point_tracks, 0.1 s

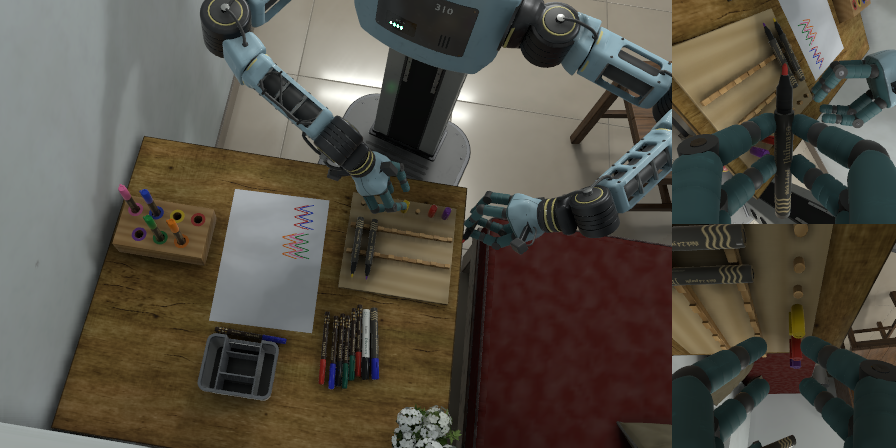R 121 -56 1253, 53 42 74, 19 -91 38, 24, tips 19 -20 131, 19 20 131, -19 20 131, -19 -20 131. L 266 -4 1166, -74 7 67, -47 -77 -43, 6, tips 18 11 129, 19 -12 130, -19 -12 130, -19 11 130. Base. Camera 1235, 4 -38 -93
0: (365.3, 167.2, 1.165)
1: (392.5, 205.5, 1.245)
2: (395.8, 186.3, 1.262)
3: (0.019, -0.020, 0.131)
4: (0.019, 0.020, 0.131)
5: (-0.019, 0.020, 0.131)
6: (-0.019, -0.020, 0.131)
10: (535.6, 215.7, 1.086)
11: (472.4, 215.5, 1.161)
12: (477.6, 226.3, 1.172)
13: (0.018, 0.011, 0.129)
14: (0.019, -0.012, 0.130)
15: (-0.019, -0.012, 0.130)
16: (-0.019, 0.011, 0.130)
base: (0.000, 0.000, 0.000)

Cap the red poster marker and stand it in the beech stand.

0: (394.8, 170.4, 1.176)
1: (420.9, 208.2, 1.255)
2: (423.8, 188.9, 1.272)
3: (0.018, -0.021, 0.132)
4: (0.019, 0.020, 0.132)
6: (-0.019, -0.019, 0.131)
10: (551.2, 221.8, 1.085)
11: (487.5, 223.2, 1.161)
12: (490.9, 231.9, 1.168)
13: (0.018, -0.024, 0.104)
14: (0.019, 0.037, 0.073)
15: (-0.019, 0.037, 0.075)
16: (-0.019, -0.037, 0.076)
